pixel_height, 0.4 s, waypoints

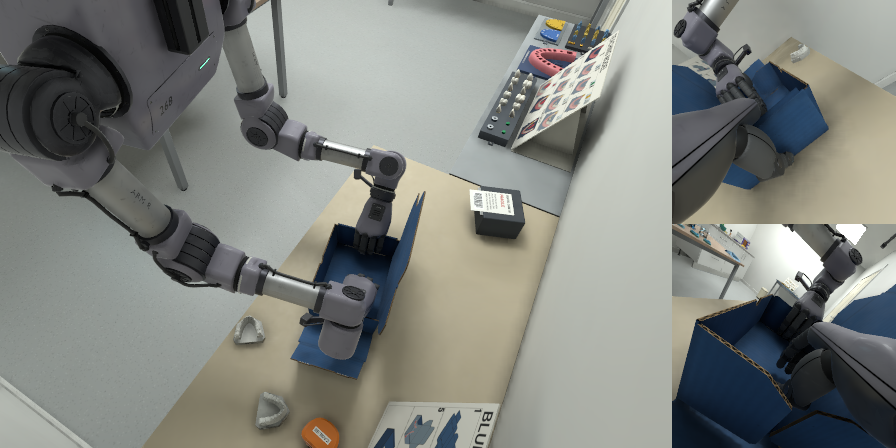R 65 921 496, 10 94 32, 28 -34 90, 22, tips 17 30 123, 22 68 126, 5 68 126, -13 68 121, -33 69 109. L 97 925 654, -4 99 -9, 37 10 92, 3, tips 15 -40 122, 21 -58 124, 5 -58 123, -12 -57 121, -30 -57 109. Base. Camera 944, 2 79 61, 100 -3 0

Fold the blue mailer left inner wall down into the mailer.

R350297013499500500507t496492502i500500499m500500500r500500500l500500500 L362243022495493501497t500500500i500500500m500499500r500499500l498501499 B500500500
